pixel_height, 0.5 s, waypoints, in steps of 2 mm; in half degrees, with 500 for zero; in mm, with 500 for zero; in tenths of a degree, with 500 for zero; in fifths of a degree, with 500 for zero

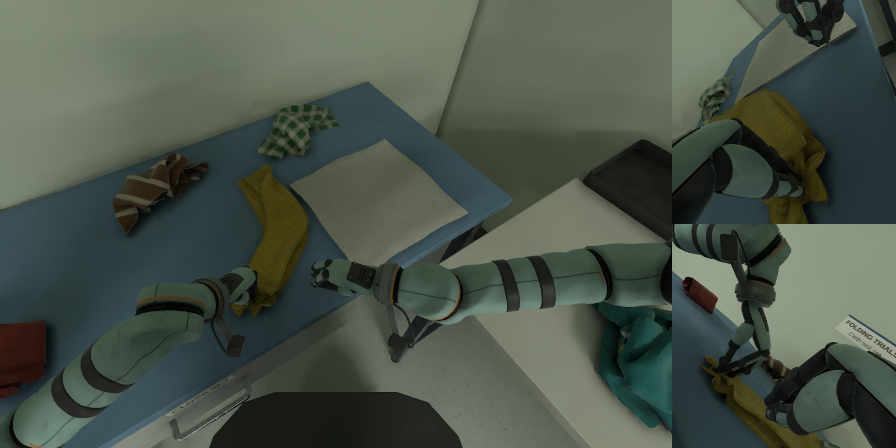R -31 498 225, -58 79 22, -74 -62 27, 0, tips 12 35 104, 18 42 105, 3 41 105. L -158 549 216, 0 100 2, -34 2 -94, 0, tips 13 -34 106, 16 -39 104, 5 -42 106. Base. Head 0 48. Camera 1365, 0 82 58, 100 0 0

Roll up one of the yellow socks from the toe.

R317281433t501503499i499497499m500500499 L250290417475500509500t502475490i500512494m499508496 B500500500
